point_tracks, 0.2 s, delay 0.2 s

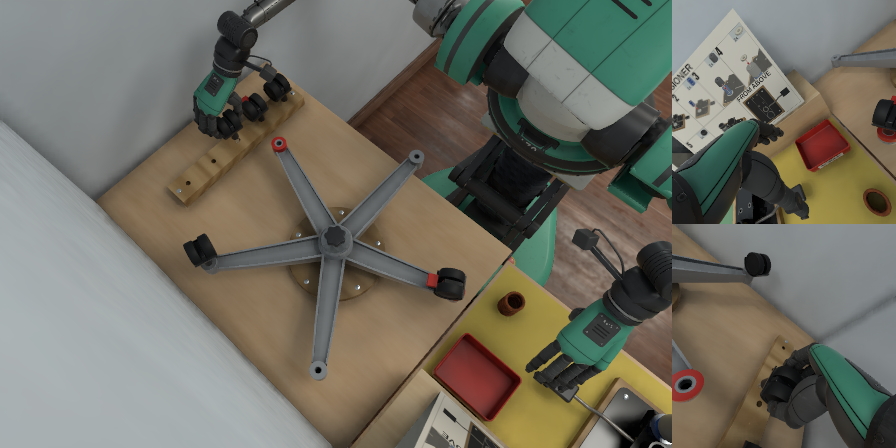R -245 -224 1091, 3 37 93, -68 69 -25, 41, tips 17 18 124, 20 75 125, 4 74 125, -13 73 122, -28 86 110. L 361 197 796, 2 38 93, 69 -68 26, 96, tips 15 12 123, 21 -106 124, 4 -106 125, -13 -107 122, -28 -104 102. Base. Camera 1038, -2 -38 -92
0: (212.1, 91.0, 0.980)
1: (236.4, 115.4, 1.099)
2: (216.4, 132.6, 1.084)
3: (0.017, 0.018, 0.124)
4: (0.020, 0.075, 0.125)
5: (0.004, 0.074, 0.125)
6: (-0.013, 0.073, 0.122)
7: (-0.028, 0.086, 0.110)
10: (587.6, 329.6, 0.685)
11: (573.3, 316.6, 0.811)
12: (533.5, 368.9, 0.781)
13: (0.015, 0.012, 0.123)
14: (0.021, -0.106, 0.124)
15: (0.004, -0.106, 0.125)
16: (-0.013, -0.107, 0.122)
17: (-0.028, -0.104, 0.102)
base: (0.000, 0.000, 0.000)

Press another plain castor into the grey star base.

0: (222.0, 120.8, 0.910)
1: (243.7, 145.2, 1.028)
2: (227.5, 159.5, 1.016)
3: (0.019, 0.067, 0.102)
4: (0.020, 0.047, 0.116)
5: (0.004, 0.058, 0.120)
6: (-0.012, 0.065, 0.120)
7: (-0.028, 0.083, 0.110)
10: (587.5, 330.0, 0.685)
11: (573.2, 316.9, 0.811)
12: (533.4, 369.2, 0.781)
